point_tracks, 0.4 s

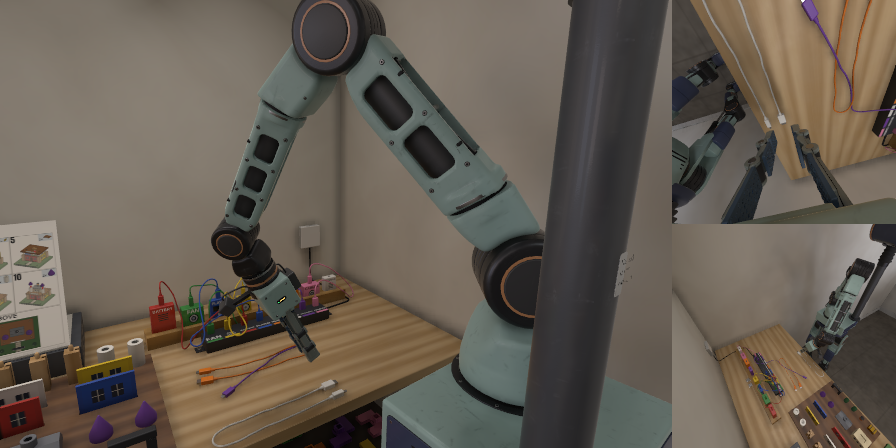R -61 245 770, 38 81 45, -53 -21 82, 28. Camera 518, 0 -98 -22
0: (277.8, 301.9, 0.717)
1: (310.1, 350.8, 0.750)
2: (299.0, 339.5, 0.790)

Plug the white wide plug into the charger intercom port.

0: (277.4, 307.9, 0.717)
1: (310.8, 355.8, 0.750)
2: (299.3, 344.9, 0.790)
